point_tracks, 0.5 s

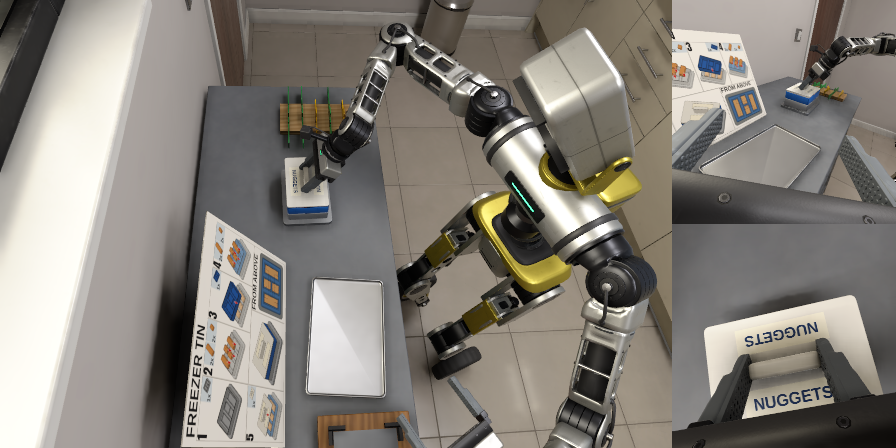R -79 -121 1126, -59 43 68, -10 -88 47, 59. L 166 315 766, -55 -72 43, 83 -40 39, 110. Base. Camera 1028, 8 -48 -87
0: (331.4, 151.3, 1.044)
1: (305.5, 189.3, 1.107)
2: (303.5, 164.1, 1.145)
10: (475.4, 466.4, 0.715)
11: (455.4, 381.3, 0.792)
12: (400.4, 422.5, 0.741)
base: (0.000, 0.000, 0.000)

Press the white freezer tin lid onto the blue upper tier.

0: (330.9, 156.2, 1.061)
1: (305.2, 191.7, 1.127)
2: (303.5, 169.9, 1.159)
10: (475.3, 466.5, 0.715)
11: (455.3, 381.5, 0.792)
12: (400.4, 422.6, 0.742)
